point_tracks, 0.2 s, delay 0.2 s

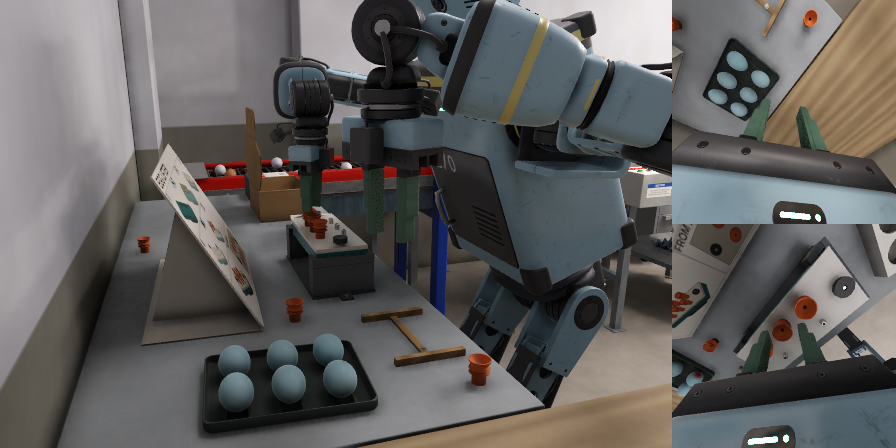R -49 -43 1106, 1 96 26, 34 -25 91, 38. L 61 3 611, 2 96 27, 62 20 -76, 38. Base. Camera 404, -2 -96 -27
0: (309.5, 143.0, 1.074)
1: (305.2, 205.2, 1.079)
2: (316.1, 199.1, 1.132)
10: (389.5, 117.4, 0.579)
11: (407.6, 231.0, 0.589)
12: (371.7, 220.5, 0.633)
base: (0.000, 0.000, 0.000)

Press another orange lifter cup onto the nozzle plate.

0: (284.3, 128.6, 1.128)
1: (278.3, 188.1, 1.131)
2: (288.6, 182.3, 1.191)
10: (389.2, 116.4, 0.579)
11: (407.2, 230.0, 0.589)
12: (371.4, 219.7, 0.633)
